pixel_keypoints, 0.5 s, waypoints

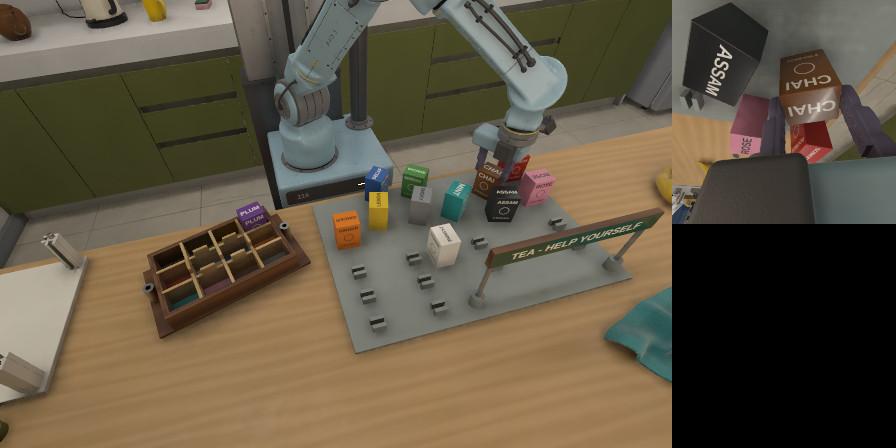R 352 -104 731, 6 68 73, -67 -51 53, 46. Base. Camera 555, -6 -69 -72

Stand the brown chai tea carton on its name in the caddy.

R685340485679428489653409485
